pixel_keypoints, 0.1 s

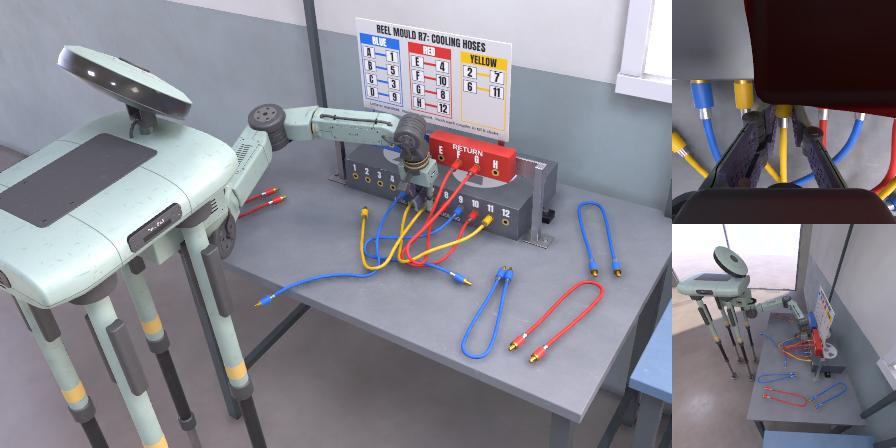R 234 -55 1942, 23 67 71, 81 28 -52, 16. Base. Camera 1210, -11 -79 -60

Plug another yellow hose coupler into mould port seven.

R584414504587461503593463507 B500500500
